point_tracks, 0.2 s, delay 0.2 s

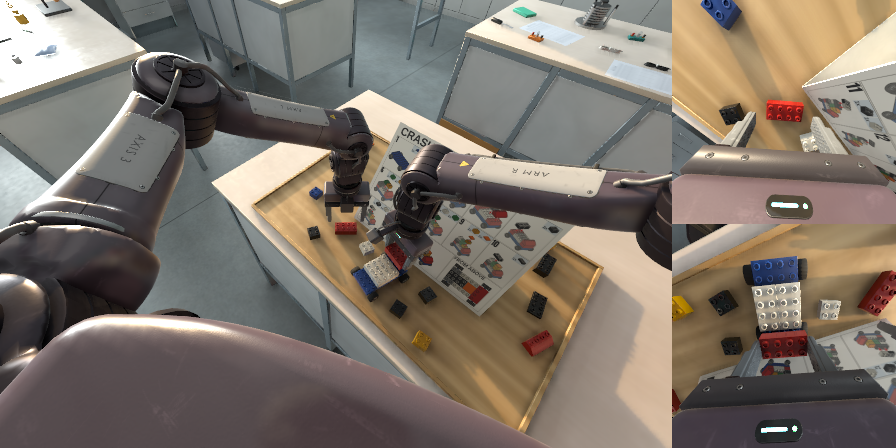R 155 74 670, 1 56 83, -50 -72 49, 63. L 27 -20 753, 1 56 83, 100 -1 0, 80. Base. Head 21 55. Camera 684, 0 -56 -83
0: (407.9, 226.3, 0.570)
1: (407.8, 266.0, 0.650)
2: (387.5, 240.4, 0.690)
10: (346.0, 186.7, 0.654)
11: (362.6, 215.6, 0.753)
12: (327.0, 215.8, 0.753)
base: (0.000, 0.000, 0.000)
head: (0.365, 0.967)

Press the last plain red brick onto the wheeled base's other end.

0: (408.8, 226.5, 0.570)
1: (407.0, 264.2, 0.652)
2: (389.6, 242.3, 0.687)
10: (346.7, 187.5, 0.654)
11: (363.2, 216.3, 0.752)
12: (327.6, 216.5, 0.753)
head: (0.364, 0.967)
